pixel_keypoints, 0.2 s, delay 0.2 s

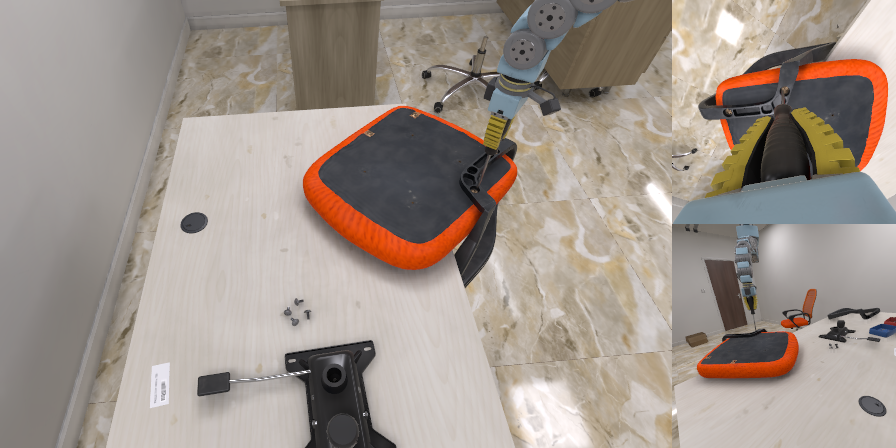R 346 -183 908, 2 62 78, -60 63 -49, 17. Base. Camera 854, -2 -63 -78

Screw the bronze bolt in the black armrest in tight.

R674301499654368497659378501 B500500500
